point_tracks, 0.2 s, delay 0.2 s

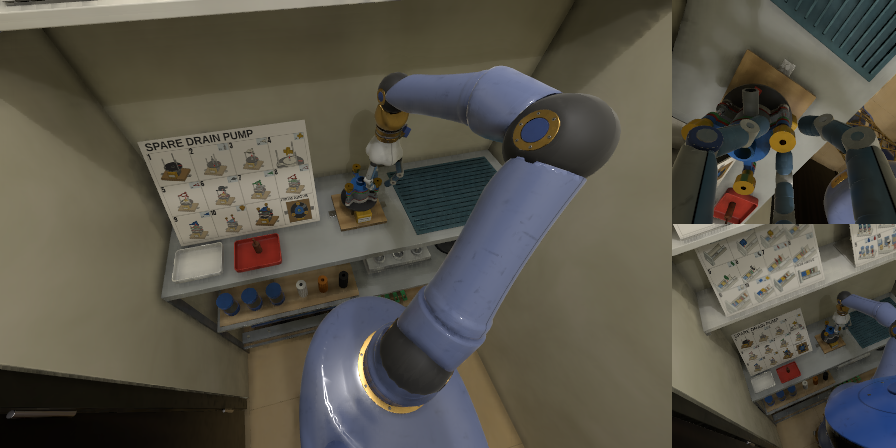R 120 -122 735, -1 57 82, 30 78 -55, 33, tips 0 -25 147, 21 12 147, -21 12 146. Base. Head -11 55. Camera 675, 0 -58 -82
0: (384.3, 144.9, 0.637)
1: (373.9, 173.4, 0.750)
2: (381.2, 186.4, 0.721)
3: (0.000, -0.025, 0.147)
4: (0.021, 0.012, 0.147)
5: (-0.021, 0.012, 0.146)
base: (0.000, 0.000, 0.000)
head: (-0.185, 0.953)

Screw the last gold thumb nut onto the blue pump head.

0: (384.3, 144.8, 0.637)
1: (374.4, 174.4, 0.747)
2: (380.4, 185.1, 0.723)
3: (0.000, -0.019, 0.147)
4: (0.016, 0.009, 0.147)
5: (-0.018, 0.010, 0.147)
